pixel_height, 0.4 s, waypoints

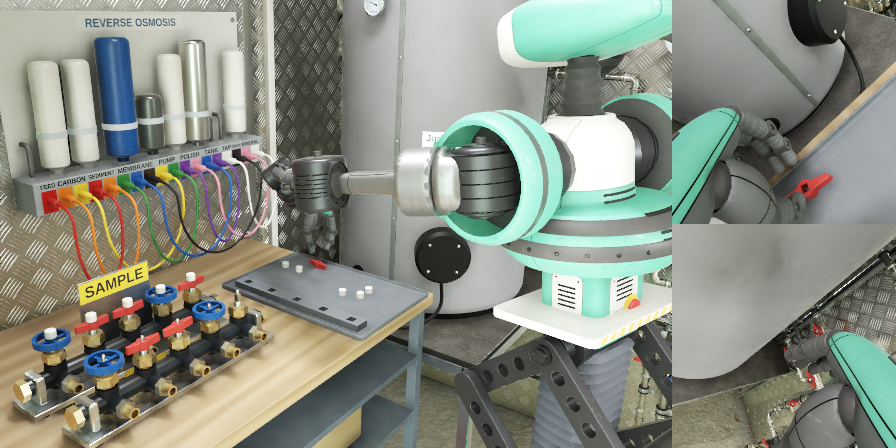R 553 197 1395, 0 100 -1, -13 1 99, 96, tips 15 -12 123, 21 106 124, 4 106 125, -13 107 122, -28 104 102. L -36 537 1406, 0 100 -1, -74 0 -67, 25, tips 15 -27 124, 23 -67 125, 6 -67 125, -10 -40 66, -22 -39 60. Base. Camera 597, 0 32 95, 100 -1 0

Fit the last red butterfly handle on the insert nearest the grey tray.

R584106400 L317262014501502500500t500500500m500499500r500500500l500500499 B500500500
